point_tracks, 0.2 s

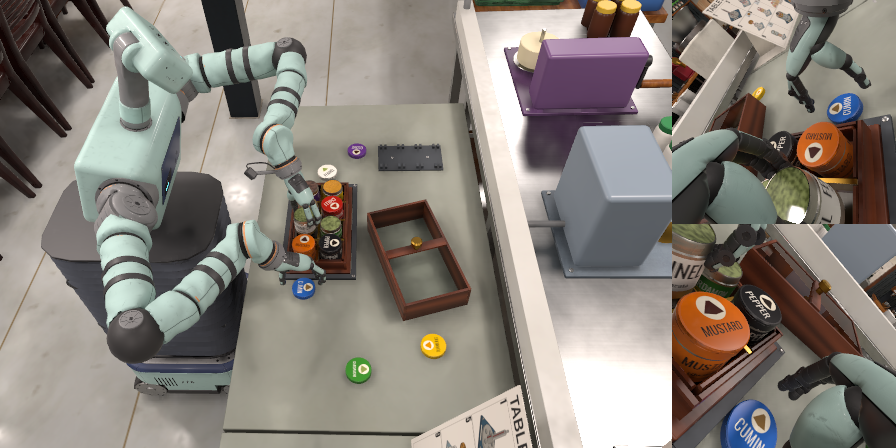R -79 128 1241, 5 64 77, 100 -7 -1, 72, tips 13 -3 104, 20 81 107, 5 82 106. L -77 -17 1301, 5 64 77, -68 -54 49, 44, tips 12 -10 105, 21 -66 105, 5 -67 105. Base. Camera 1873, -5 -64 -77
0: (294.8, 247.5, 1.149)
1: (280.7, 280.5, 1.241)
2: (320.5, 277.5, 1.241)
3: (0.013, -0.003, 0.104)
4: (0.020, 0.081, 0.107)
5: (0.005, 0.082, 0.106)
10: (298.1, 180.7, 1.209)
11: (294.5, 208.8, 1.317)
12: (311.9, 222.9, 1.285)
13: (0.012, -0.010, 0.105)
14: (0.021, -0.066, 0.105)
15: (0.005, -0.067, 0.105)
base: (0.000, 0.000, 0.000)

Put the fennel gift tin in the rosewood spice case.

0: (294.8, 247.4, 1.149)
1: (280.7, 280.5, 1.241)
2: (320.5, 277.5, 1.241)
4: (0.020, 0.084, 0.105)
5: (0.005, 0.081, 0.105)
10: (299.1, 182.8, 1.214)
11: (296.7, 212.3, 1.318)
12: (310.0, 223.3, 1.293)
13: (0.015, -0.047, 0.094)
14: (0.018, -0.047, 0.101)
15: (0.005, -0.048, 0.099)
